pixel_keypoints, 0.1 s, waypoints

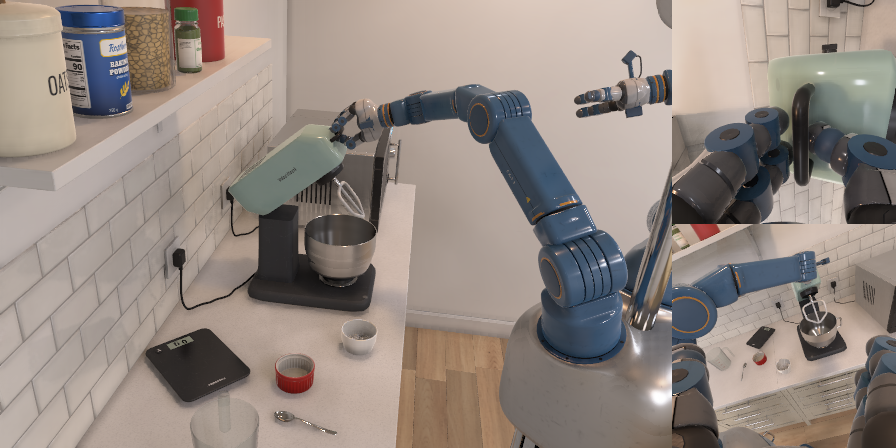R 552 -268 1314, -96 13 26, 25 -4 97, 115, tips 0 -72 116, 15 70 117, -15 70 117. L 8 -248 1543, -91 16 38, 31 88 37, 8, tips 0 26 115, 15 -6 118, -15 -3 117. Camera 1835, 5 -90 -43

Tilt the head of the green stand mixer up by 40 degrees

R810300499 L547339500506368503501342498t500505501i500486498m500482499
